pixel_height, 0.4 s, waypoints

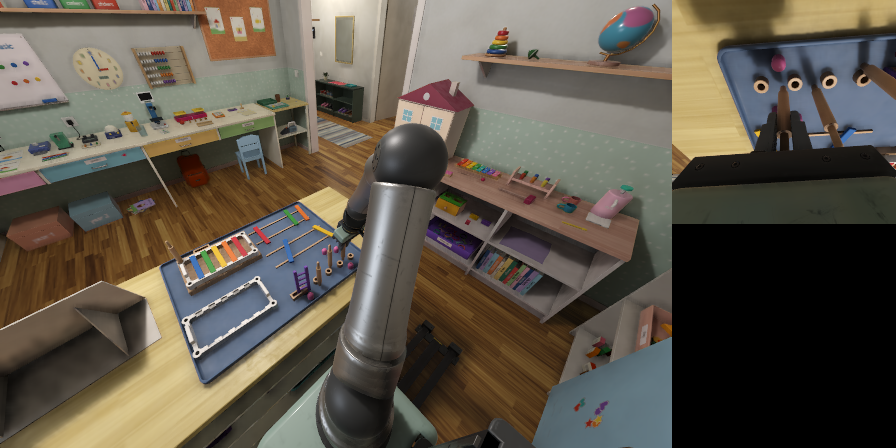R 28 628 582, -19 96 20, -74 0 -68, 16. Base. Camera 733, 0 67 74, 100 0 0

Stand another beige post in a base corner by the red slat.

R331229173500500500484 B500500500
